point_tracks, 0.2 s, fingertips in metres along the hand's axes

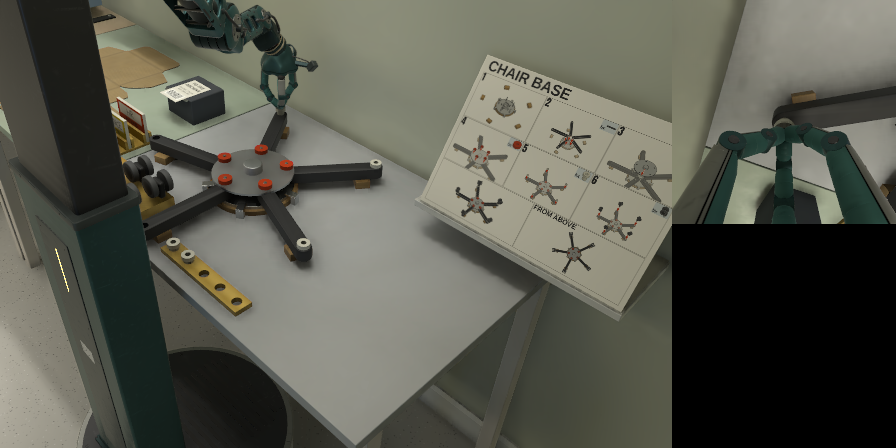R -148 -321 1673, -3 79 61, -76 38 -53, 0, tips 0 -6 149, 7 4 150, -7 4 150. Base. Camera 1640, 4 -79 -61
0: (278.0, 59.0, 1.599)
1: (282.0, 100.9, 1.678)
2: (275.9, 103.0, 1.667)
3 thumb: (0.000, -0.006, 0.149)
4 index: (0.007, 0.004, 0.150)
5 middle: (-0.007, 0.004, 0.150)
base: (0.000, 0.000, 0.000)

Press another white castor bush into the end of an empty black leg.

0: (277.9, 69.4, 1.611)
1: (282.7, 110.5, 1.691)
2: (273.8, 113.5, 1.675)
3 thumb: (0.000, 0.010, 0.141)
4 index: (-0.014, -0.008, 0.134)
5 middle: (0.014, -0.008, 0.135)
